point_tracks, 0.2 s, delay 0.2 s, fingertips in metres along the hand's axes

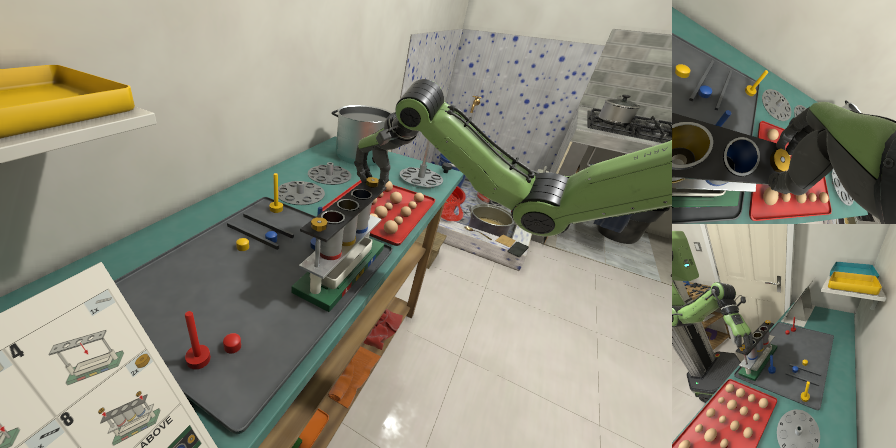R 85 -100 805, 6 78 62, -58 -48 66, 35, tips 15 21 124, 24 71 125, 6 72 125, -10 41 66. Base. Camera 545, 7 -83 -55
0: (372.9, 128.8, 0.731)
1: (380.5, 183.7, 0.787)
2: (364.7, 174.1, 0.823)
3 thumb: (0.015, 0.021, 0.124)
4 index: (0.024, 0.071, 0.125)
5 middle: (0.006, 0.072, 0.125)
6 ring: (-0.010, 0.041, 0.066)
base: (0.000, 0.000, 0.000)

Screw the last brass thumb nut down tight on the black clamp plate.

0: (372.8, 128.6, 0.731)
1: (379.2, 182.8, 0.790)
2: (365.7, 174.6, 0.821)
3 thumb: (0.015, 0.026, 0.124)
4 index: (0.024, 0.067, 0.125)
5 middle: (0.006, 0.067, 0.125)
